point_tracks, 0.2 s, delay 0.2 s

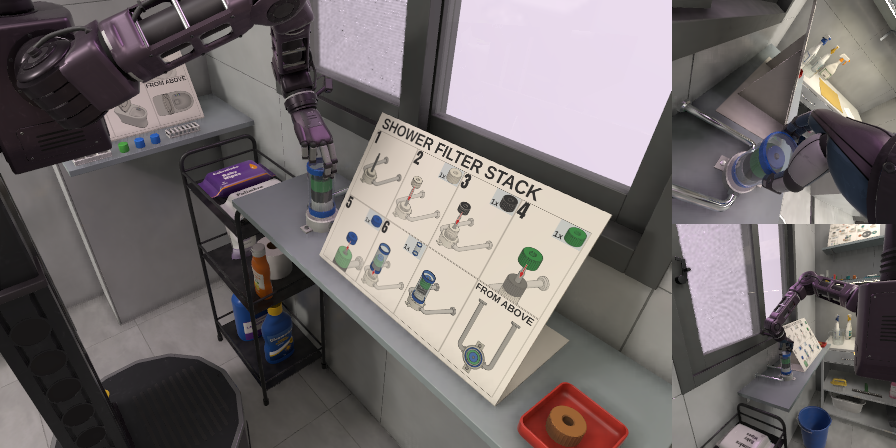R -31 -116 935, 0 81 58, 47 52 -72, 51, tips 13 8 105, 20 72 105, 5 72 105, -8 35 47, -18 35 43. Base. Camera 587, -1 -81 -58
0: (318.3, 109.3, 0.865)
1: (312.1, 158.6, 0.960)
2: (327.7, 173.6, 0.909)
3: (0.013, 0.008, 0.105)
4: (0.020, 0.072, 0.105)
5: (0.005, 0.072, 0.105)
6: (-0.008, 0.035, 0.047)
7: (-0.018, 0.035, 0.043)
base: (0.000, 0.000, 0.000)

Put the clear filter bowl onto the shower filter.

0: (318.5, 109.9, 0.864)
1: (311.8, 158.8, 0.961)
2: (328.5, 174.7, 0.907)
3: (0.012, 0.005, 0.105)
4: (0.020, 0.075, 0.105)
5: (0.006, 0.076, 0.104)
7: (-0.018, 0.034, 0.044)
